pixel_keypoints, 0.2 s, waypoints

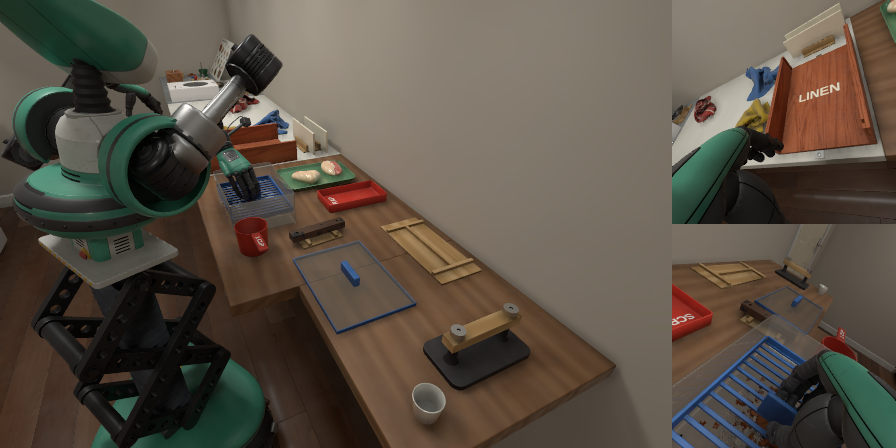R -246 -98 1083, 25 80 54, 56 33 -76, 21, tips 15 28 124, 20 64 125, 4 63 125, -13 61 122, -27 61 110. L -650 -357 1244, 0 85 53, -58 43 -69, 96, tips 15 12 123, 21 -106 124, 4 -106 125, -13 -107 122, -28 -104 102. Base. Camera 560, 0 -85 -53

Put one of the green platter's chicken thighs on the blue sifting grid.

R401395500413446503420453497t500499500i501504500m500504500r500507501l500507500 L299287500
